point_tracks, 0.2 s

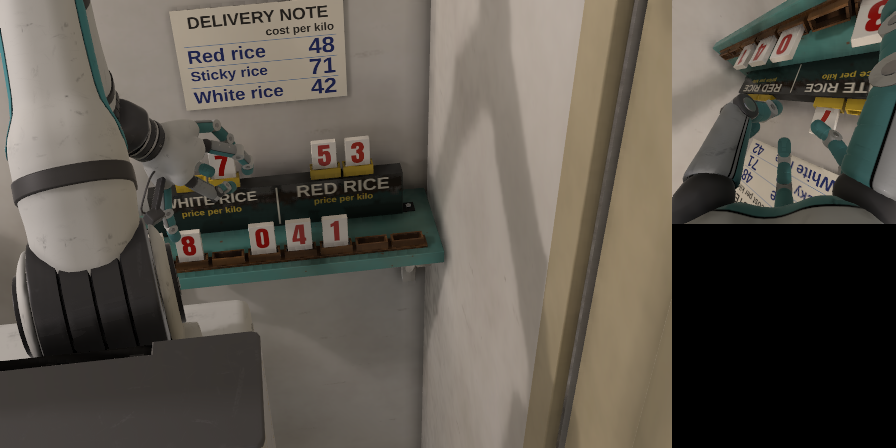R -168 -70 1295, 58 28 76, -35 -76 54, 52, tips 0 -16 146, 111 -36 130, 25 35 147, -25 35 147, -37 -12 146. Camera 898, -5 -79 -62
0: (165.2, 148.9, 1.204)
1: (230.4, 194.1, 1.276)
2: (217.2, 159.0, 1.315)
3: (0.000, -0.016, 0.146)
4: (0.111, -0.036, 0.130)
5: (0.025, 0.035, 0.147)
6: (-0.025, 0.035, 0.147)
7: (-0.037, -0.012, 0.146)

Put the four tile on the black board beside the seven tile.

0: (201.0, 161.6, 1.213)
1: (263.6, 206.5, 1.284)
2: (250.1, 171.6, 1.323)
6: (-0.025, 0.034, 0.147)
